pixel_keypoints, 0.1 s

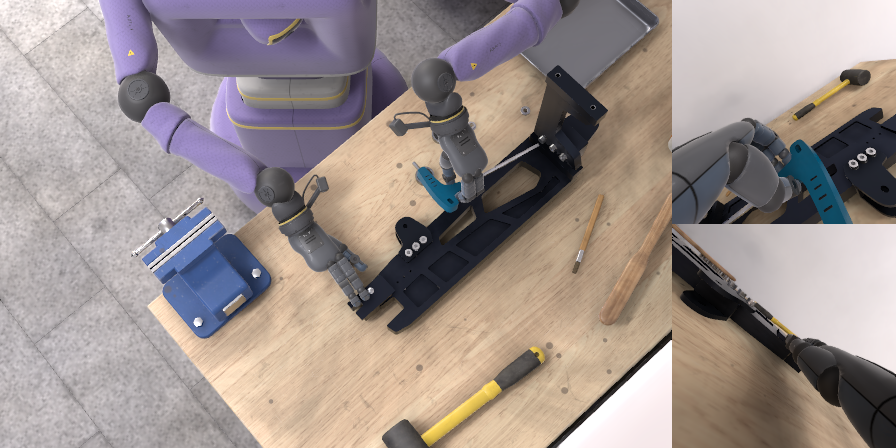R 7 90 1762, 31 62 72, 47 56 -68, 26, tips 51 88 63, 26 129 85, 7 129 85. L 206 -62 1653, 1 54 84, -63 -65 43, 11, tips 17 -25 105, 26 -52 106, 7 -52 106. Camera 1672, -8 -34 -94

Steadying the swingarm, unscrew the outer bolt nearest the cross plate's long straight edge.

R482519506498567505506582512t500501500i499487513m499487512 L647391487620431490627444495t505463481i500526485m500514493
